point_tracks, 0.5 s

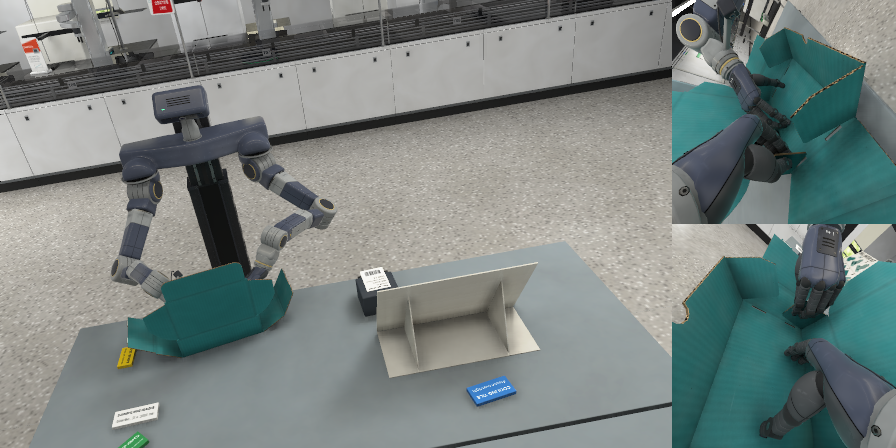R -393 337 1773, 17 87 47, 99 -13 -11, 96, tips 15 -14 121, 21 106 124, 3 107 125, -12 107 121, -28 104 102. L -255 272 1776, 24 96 11, 94 -26 23, 0, tips 13 -40 124, 19 -52 124, 3 -52 124, -12 -53 121, -28 -52 110. Base. Camera 1932, -14 -86 -50
0: (200.6, 298.9, 1.717)
1: (193.7, 331.3, 1.780)
2: (228.9, 327.2, 1.767)
3: (0.015, -0.014, 0.121)
4: (0.021, 0.106, 0.124)
5: (0.003, 0.107, 0.125)
6: (-0.012, 0.107, 0.121)
7: (-0.028, 0.104, 0.102)
10: (245.0, 272.5, 1.763)
11: (257.8, 307.6, 1.779)
12: (251.7, 309.4, 1.774)
13: (0.013, -0.040, 0.124)
14: (0.019, -0.052, 0.124)
15: (0.003, -0.052, 0.124)
16: (-0.012, -0.053, 0.121)
17: (-0.028, -0.052, 0.110)
base: (0.000, 0.000, 0.000)

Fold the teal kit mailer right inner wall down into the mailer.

0: (203.2, 306.6, 1.730)
1: (196.2, 337.3, 1.796)
2: (229.4, 334.6, 1.784)
3: (0.018, -0.008, 0.123)
4: (0.022, 0.106, 0.124)
5: (0.001, 0.102, 0.128)
6: (-0.013, 0.106, 0.122)
10: (247.9, 280.7, 1.783)
11: (260.7, 315.2, 1.798)
12: (254.7, 317.2, 1.793)
13: (0.021, -0.080, 0.100)
14: (0.020, -0.034, 0.115)
15: (0.005, -0.040, 0.119)
16: (-0.012, -0.047, 0.119)
17: (-0.027, -0.050, 0.108)
